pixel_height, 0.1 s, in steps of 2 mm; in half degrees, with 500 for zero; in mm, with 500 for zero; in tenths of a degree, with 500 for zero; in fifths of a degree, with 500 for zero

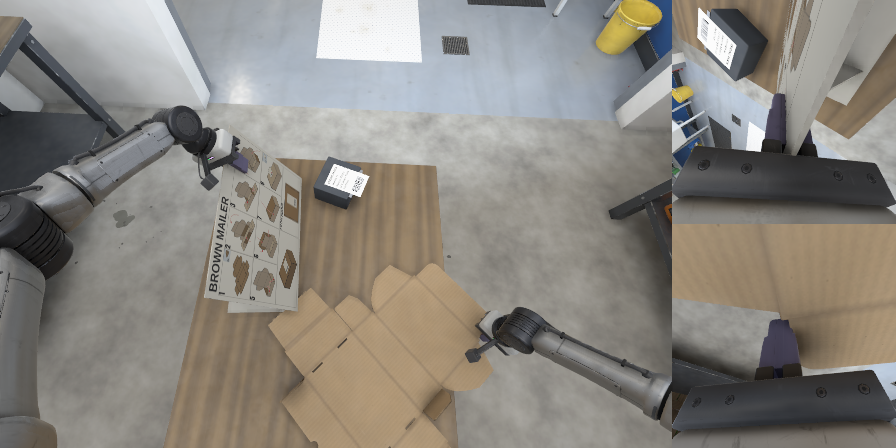R 405 868 36, 1 100 -1, -67 1 74, 0. L -236 647 422, 50 86 2, -86 50 -1, 3. Base. Head 3 68. Camera 1668, 0 93 38, 100 0 0

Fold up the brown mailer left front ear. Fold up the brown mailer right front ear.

R481327400501496501501 L243170502499499499497 B500500500
